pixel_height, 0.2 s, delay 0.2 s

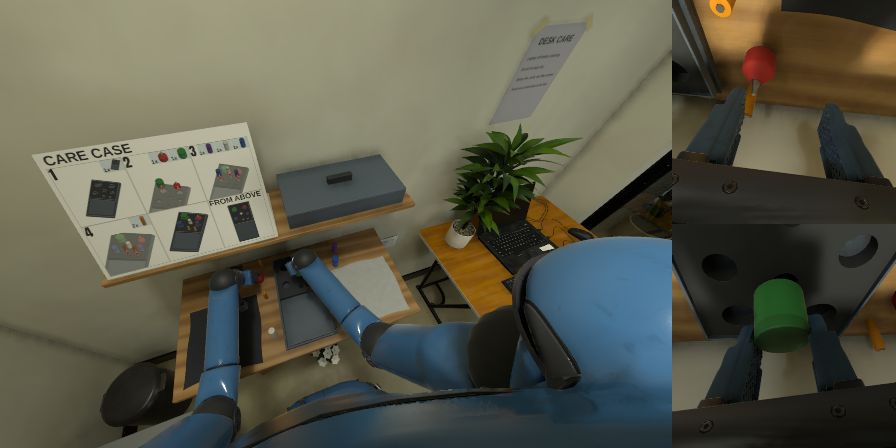R -156 824 474, -27 87 42, -84 0 -55, 41. L -339 808 411, -10 87 49, -98 0 -20, 62. Base. Camera 905, 0 77 64, 100 0 0

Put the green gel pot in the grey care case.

R282259074500493500490 L245278097500500500500 B500500500
